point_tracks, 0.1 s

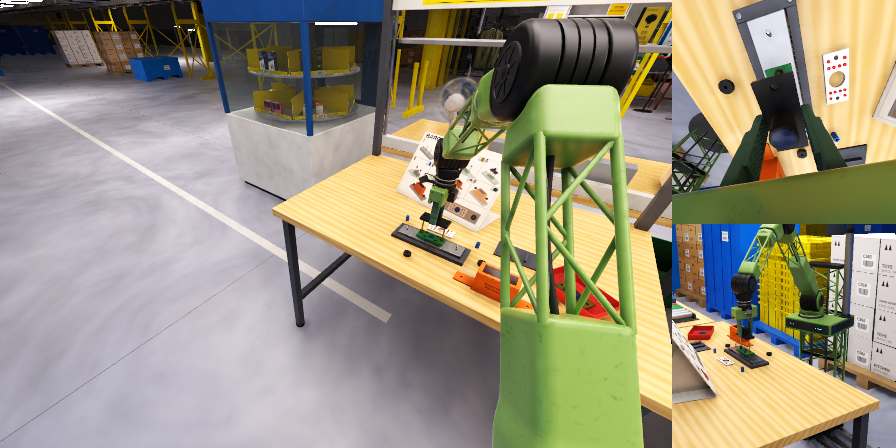R 346 -13 978, 0 82 58, 62 -45 64, 43. Base. Camera 666, 0 -82 -58
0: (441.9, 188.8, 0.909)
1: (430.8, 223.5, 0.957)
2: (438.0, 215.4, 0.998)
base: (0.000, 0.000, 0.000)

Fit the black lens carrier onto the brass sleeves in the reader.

0: (441.7, 188.1, 0.910)
1: (431.0, 222.4, 0.961)
2: (437.5, 215.1, 0.998)
